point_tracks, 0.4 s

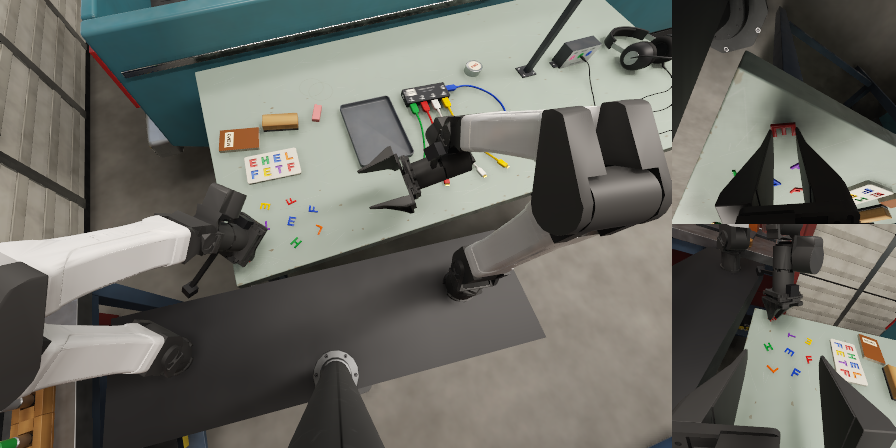R 66 -71 563, -91 33 26, -29 -94 20, 75. L -217 77 692, 19 10 98, -83 -52 22, 24. Camera 682, 0 -39 -92
0: (428.2, 163.6, 0.532)
1: (375.7, 209.3, 0.554)
2: (360.8, 165.5, 0.573)
10: (216.0, 254.8, 0.575)
11: (238.9, 249.6, 0.697)
12: (252.6, 259.3, 0.687)

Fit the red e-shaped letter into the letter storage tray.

10: (214.0, 254.6, 0.568)
11: (238.7, 251.4, 0.689)
12: (249.3, 258.9, 0.682)
